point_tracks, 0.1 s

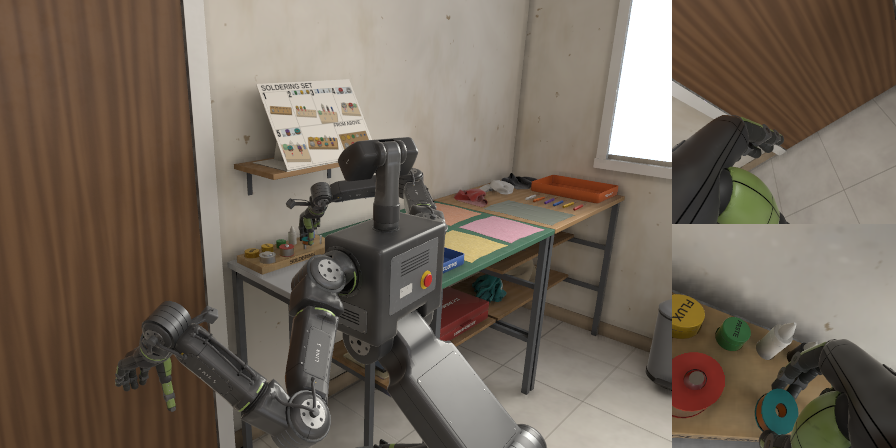R -101 54 1911, 0 94 34, -37 -32 87, 36, tips 15 20 124, 24 71 126, 6 71 125, -10 41 60, -21 41 54. L -359 334 1062, 0 95 31, 75 21 -63, 96, tips 15 12 123, 21 -106 124, 4 -106 125, -13 -107 122, -28 -104 102. Base. Camera 711, 0 -95 -31
0: (306.2, 206.1, 1.870)
1: (309.4, 240.8, 1.887)
2: (304.3, 235.4, 1.936)
3: (0.015, 0.020, 0.124)
4: (0.024, 0.071, 0.126)
5: (0.006, 0.071, 0.125)
6: (-0.010, 0.041, 0.060)
7: (-0.021, 0.041, 0.054)
10: (147.1, 338.2, 1.024)
11: (169.9, 403.9, 1.025)
12: (138.8, 380.1, 1.099)
13: (0.015, 0.012, 0.123)
14: (0.021, -0.106, 0.124)
15: (0.004, -0.106, 0.125)
16: (-0.013, -0.107, 0.122)
17: (-0.028, -0.104, 0.102)
base: (0.000, 0.000, 0.000)

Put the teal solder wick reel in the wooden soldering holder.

0: (304.7, 205.4, 1.880)
1: (307.3, 239.4, 1.901)
2: (303.6, 235.6, 1.937)
3: (0.016, 0.026, 0.124)
4: (0.024, 0.068, 0.125)
5: (0.006, 0.069, 0.125)
7: (-0.021, 0.040, 0.054)
10: (147.2, 338.2, 1.024)
11: (170.0, 404.0, 1.025)
12: (138.9, 380.2, 1.099)
